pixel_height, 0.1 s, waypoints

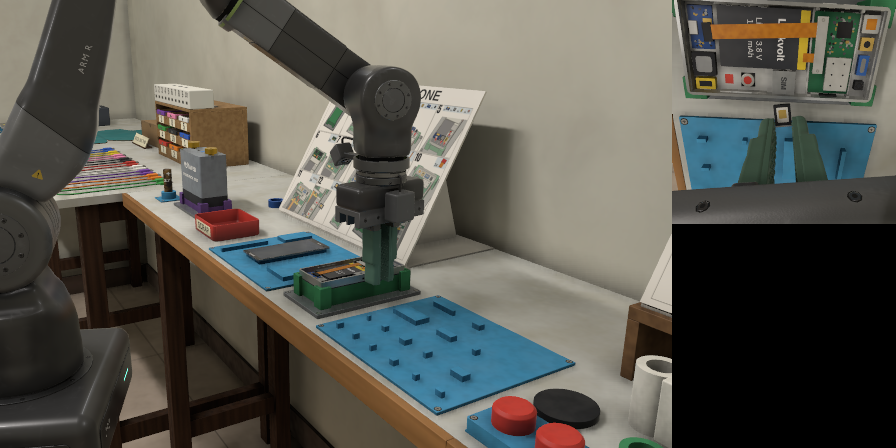R 57 287 800, 0 100 0, 78 0 63, 13. Camera 333, 0 27 96, 100 0 0

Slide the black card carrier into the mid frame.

R376273043500501500497
